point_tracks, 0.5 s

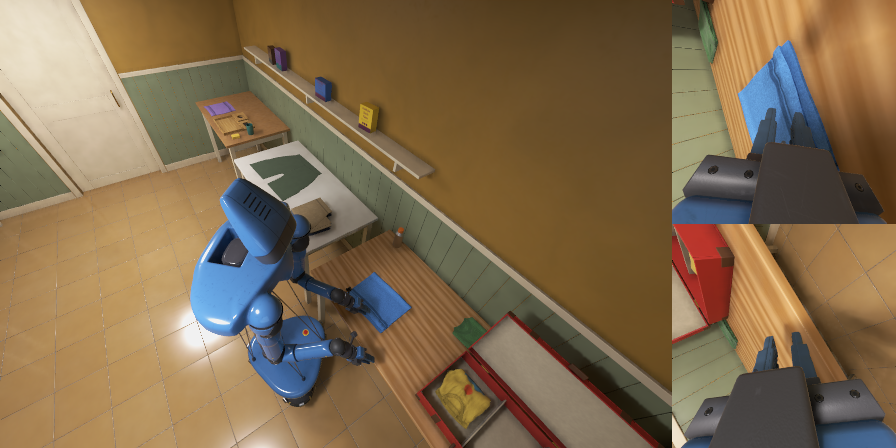R 172 690 1404, 73 50 46, -68 50 54, 22. L 173 498 1581, 74 51 44, -67 45 60, 22. Base. Camera 2364, 3 -68 -73
0: (352.3, 352.2, 1.349)
1: (372.0, 358.1, 1.393)
2: (365.9, 360.0, 1.416)
10: (350.4, 302.0, 1.528)
11: (362.6, 311.2, 1.593)
12: (368.1, 309.3, 1.568)
base: (0.000, 0.000, 0.000)

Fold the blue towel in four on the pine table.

0: (358.4, 345.0, 1.360)
1: (377.0, 347.3, 1.421)
2: (367.7, 353.8, 1.437)
10: (361.0, 297.3, 1.532)
11: (368.7, 307.3, 1.612)
12: (378.0, 305.9, 1.574)
